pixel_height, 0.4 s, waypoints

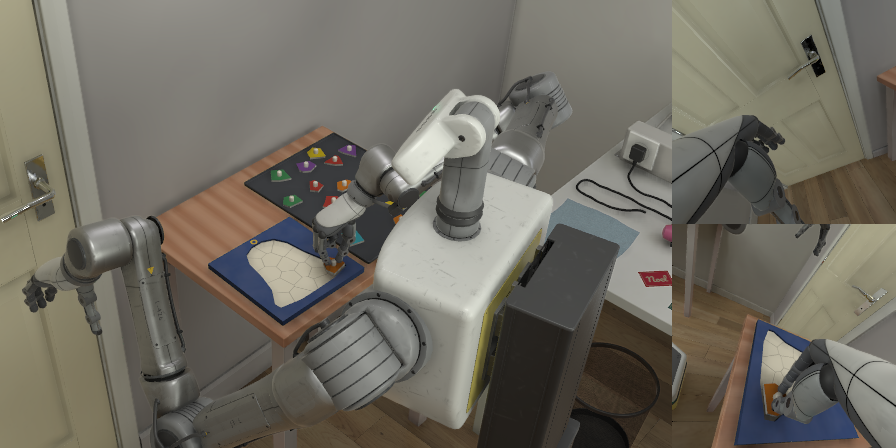R 35 1301 1482, 0 100 0, -93 0 -35, 0, tips 17 39 135, 17 64 136, 7 47 77, -11 44 68. L -416 1116 1118, 0 100 0, 86 0 -51, 104, tips 9 10 133, 25 -112 135, 6 -113 135, -11 -113 131. Base. Camera 1341, 2 63 78, 100 -3 0

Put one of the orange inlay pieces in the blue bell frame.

R333257038500498500499t500503499i501496499m500500500r500500500 L071311224500500500500 B500500500
